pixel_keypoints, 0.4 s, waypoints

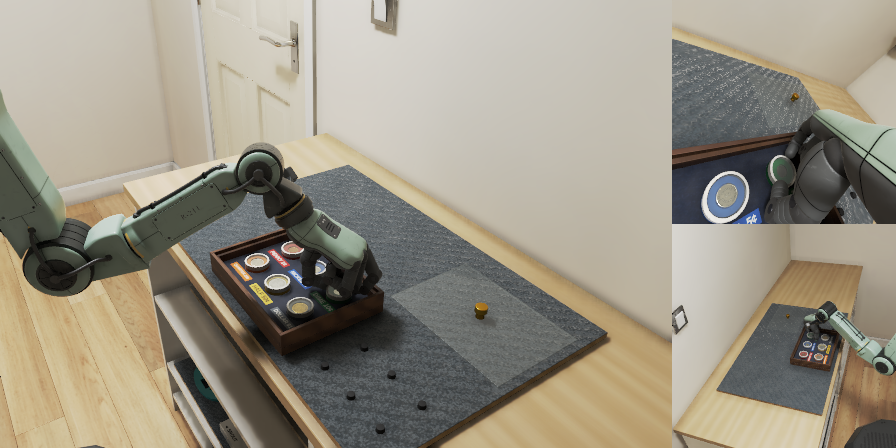R 5 118 1015, -1 85 52, 97 14 -21, 23, tips 22 27 129, 23 84 131, 8 54 77, -14 51 69. Base. Camera 674, 1 -85 -52

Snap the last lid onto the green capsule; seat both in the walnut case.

R503514501491598500513604501t501501500i500498499m500500500r500500500 B500500500
